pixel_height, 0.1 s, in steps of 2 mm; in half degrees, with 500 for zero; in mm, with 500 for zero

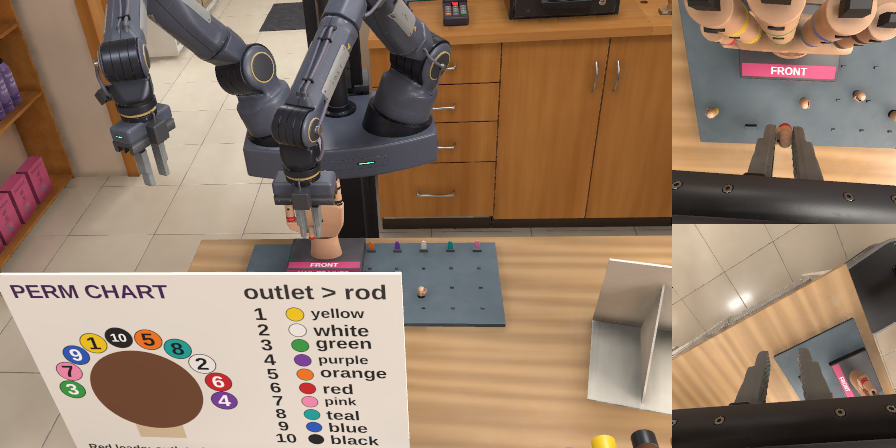R -395 644 1108, 0 100 0, 49 0 87, 29. L -119 778 1079, 0 100 0, 99 0 -15, 16. Camera 1737, -5 58 81, 100 9 0

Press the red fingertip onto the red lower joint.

R155173546 L295218488500447500484
